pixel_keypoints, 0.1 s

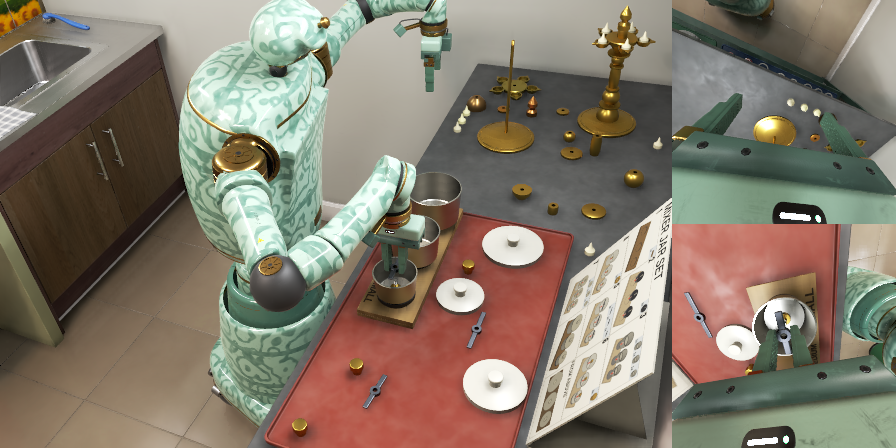R 118 82 1382, 8 77 63, -93 -17 33, 19. L 254 -387 1811, 9 77 63, 25 -63 73, 110. Base. Camera 1061, -9 -77 -63

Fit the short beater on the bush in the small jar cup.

R556500507562569509553567505 L596213500 B500500500
